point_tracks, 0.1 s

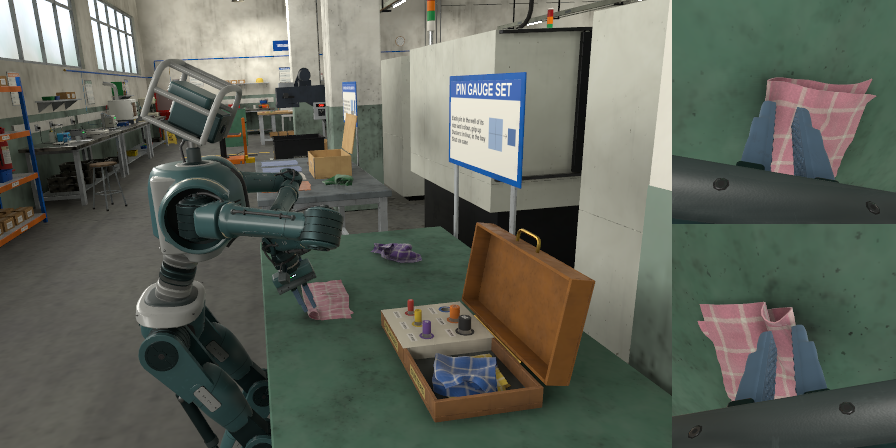R -76 226 1464, 40 87 29, -90 43 -4, 15. L -108 168 1688, 40 86 30, 90 -43 3, 16. Base. Camera 634, -5 -96 -26
0: (289.2, 267.9, 1.429)
1: (313.4, 301.4, 1.465)
2: (302.0, 307.0, 1.464)
10: (285.2, 243.5, 1.651)
11: (306.5, 272.9, 1.688)
12: (296.4, 277.7, 1.687)
base: (0.000, 0.000, 0.000)

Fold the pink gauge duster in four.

0: (290.2, 257.8, 1.423)
1: (310.7, 294.0, 1.459)
2: (298.8, 298.5, 1.457)
10: (286.5, 234.9, 1.646)
11: (304.6, 266.6, 1.682)
12: (294.0, 270.5, 1.681)
